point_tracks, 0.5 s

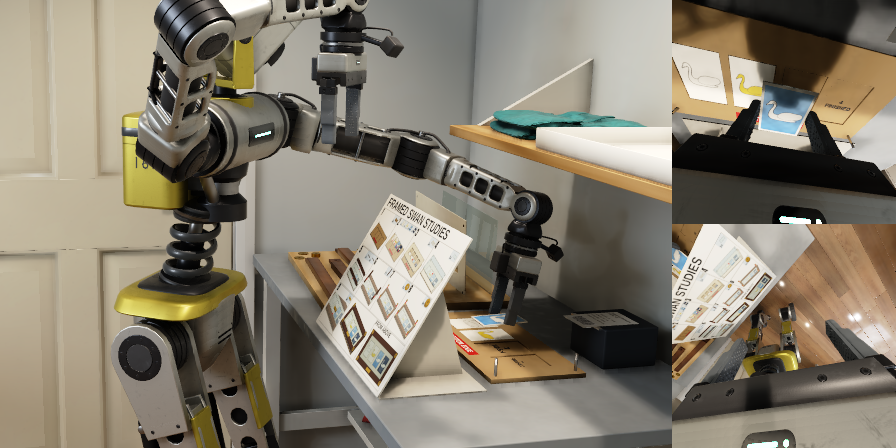R 7 -142 1516, -3 98 20, -30 18 -94, 110. L 316 170 1867, -24 96 13, 23 18 -96, 63. Base. Camera 600, 3 -98 -20
0: (341.9, 52.0, 1.492)
1: (351.7, 127.1, 1.577)
2: (326.9, 135.2, 1.456)
10: (518.4, 251.9, 1.852)
11: (510.5, 318.6, 1.827)
12: (493.4, 306.8, 1.907)
base: (0.000, 0.000, 0.000)

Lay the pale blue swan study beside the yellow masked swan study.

0: (342.0, 52.1, 1.492)
1: (351.8, 127.2, 1.577)
2: (327.0, 135.4, 1.455)
10: (519.8, 254.9, 1.825)
11: (515.3, 323.1, 1.806)
12: (498.3, 310.9, 1.881)
